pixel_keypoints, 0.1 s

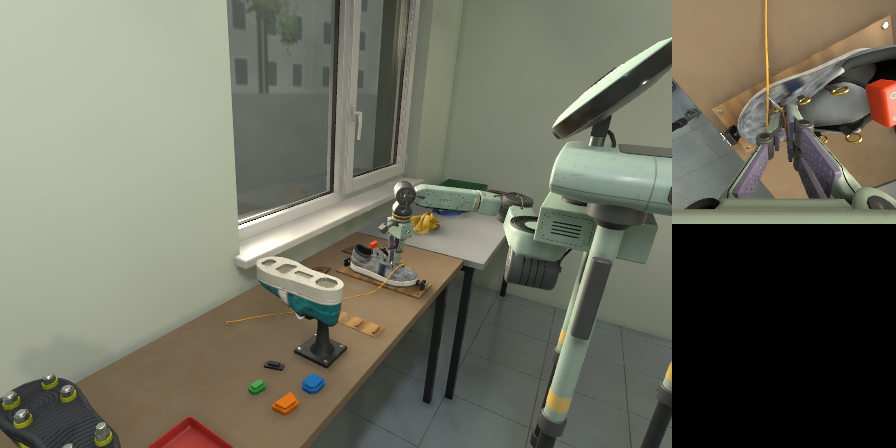R 213 122 1397, -7 92 39, -49 -37 79, 6. Base. Camera 1439, 3 -94 -33

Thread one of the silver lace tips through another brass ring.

R562503500561552497555546503 B500500500
